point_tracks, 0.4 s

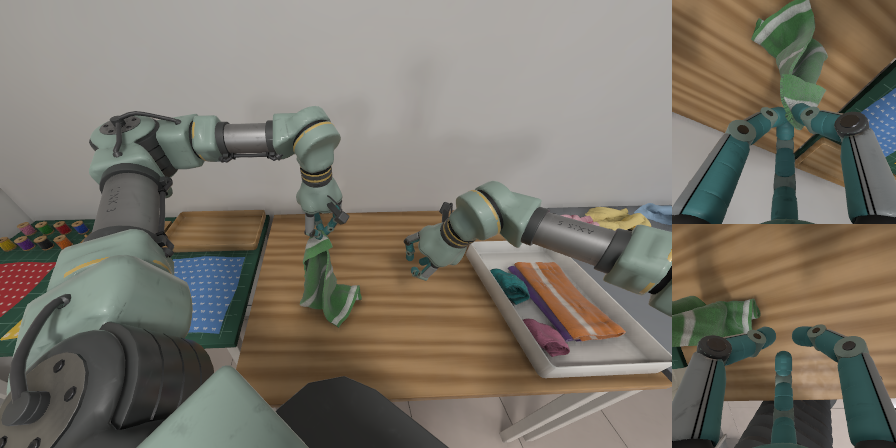R 194 92 604, -19 48 86, 68 70 -24, 20, tips 0 -18 146, 16 9 146, -16 9 147. L -31 13 599, 4 68 73, -48 66 -58, 2, tips 0 17 147, 4 -1 148, -6 -2 149. Base. Head 37 39. Camera 1441, 0 -77 -63
0: (444.2, 240.4, 0.501)
1: (409.7, 255.4, 0.608)
2: (422.3, 267.6, 0.599)
3: (0.000, -0.018, 0.146)
4: (0.016, 0.009, 0.146)
5: (-0.016, 0.009, 0.147)
10: (317.5, 189.1, 0.511)
11: (319.5, 231.5, 0.592)
12: (324.2, 225.3, 0.605)
13: (0.000, 0.017, 0.147)
14: (0.004, -0.001, 0.148)
15: (-0.006, -0.002, 0.149)
base: (0.000, 0.000, 0.000)
head: (0.650, 0.682)

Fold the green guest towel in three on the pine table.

0: (423.2, 257.3, 0.511)
1: (391.1, 270.5, 0.616)
2: (403.8, 282.3, 0.607)
4: (0.015, 0.009, 0.146)
10: (307.8, 193.8, 0.517)
11: (310.7, 238.0, 0.593)
12: (319.0, 226.9, 0.616)
13: (0.000, -0.001, 0.138)
14: (-0.022, 0.013, 0.128)
15: (0.022, 0.013, 0.128)
head: (0.649, 0.682)
